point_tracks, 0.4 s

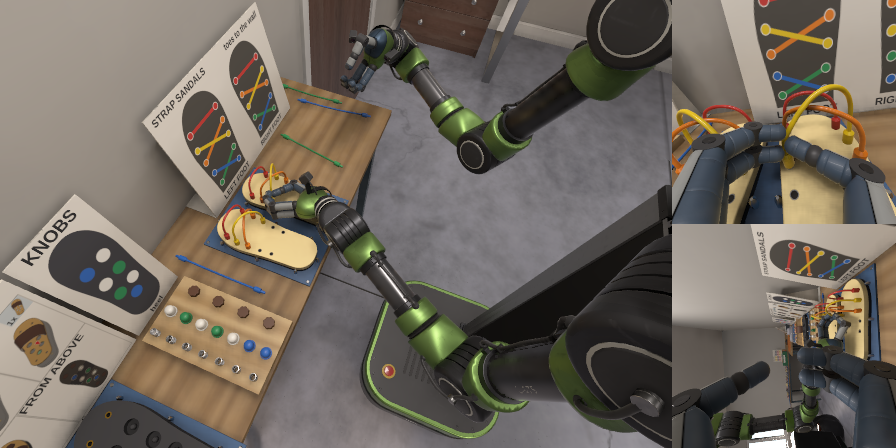R 22 -325 775, -65 69 -32, -2 40 92, 26, tips 0 -22 129, 12 21 131, -12 22 130. L -161 -68 839, -93 -17 32, 35 -65 68, 0, tips 0 9 130, 12 -7 131, -12 -6 131. Base. Camera 1586, 3 -49 -87
0: (378.2, 46.2, 0.813)
1: (345.6, 66.7, 0.753)
2: (344.6, 83.3, 0.796)
3: (0.000, -0.022, 0.129)
4: (0.012, 0.021, 0.131)
5: (-0.012, 0.022, 0.130)
10: (313.6, 201.9, 0.800)
11: (269.6, 192.0, 0.846)
12: (265.6, 197.0, 0.832)
13: (0.000, 0.009, 0.130)
14: (0.012, -0.007, 0.131)
15: (-0.012, -0.006, 0.131)
base: (0.000, 0.000, 0.000)

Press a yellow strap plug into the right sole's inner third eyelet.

0: (378.1, 46.2, 0.813)
1: (345.5, 66.6, 0.753)
2: (344.5, 83.4, 0.796)
3: (0.000, -0.023, 0.129)
4: (0.012, 0.022, 0.131)
10: (314.1, 205.7, 0.813)
11: (270.9, 195.8, 0.859)
12: (266.9, 200.8, 0.845)
13: (0.000, 0.000, 0.124)
14: (0.012, 0.001, 0.126)
15: (-0.012, 0.001, 0.127)
